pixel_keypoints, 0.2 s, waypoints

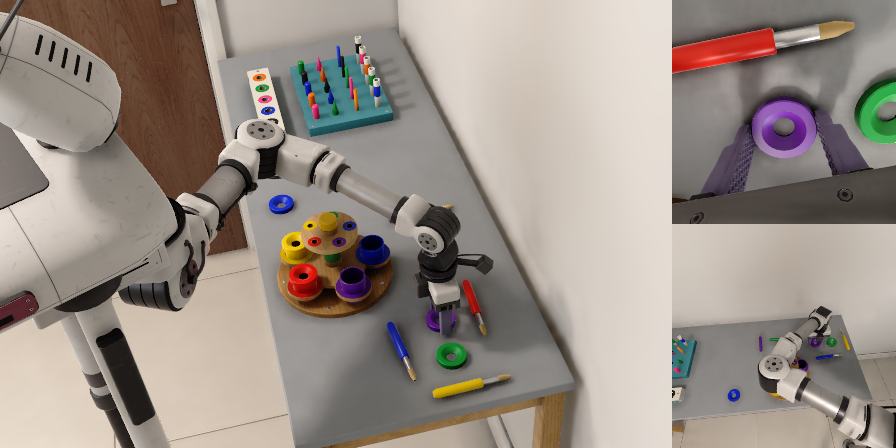R 199 176 1750, 10 74 66, 20 64 -74, 55. Base. Camera 1334, -10 -74 -67

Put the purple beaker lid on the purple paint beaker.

R594554491592603490599641494 B500500500
